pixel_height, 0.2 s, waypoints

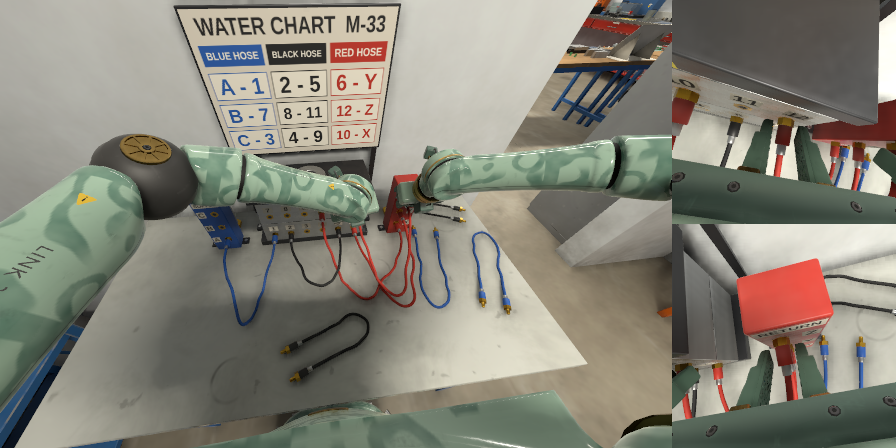R 193 422 454, -6 84 54, 99 0 12, 26. L 54 445 440, 13 78 61, 96 -25 12, 25. Base. Camera 579, 0 75 67, 100 0 0

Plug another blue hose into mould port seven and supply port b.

R405202159 L354211136500500500500 B500500500
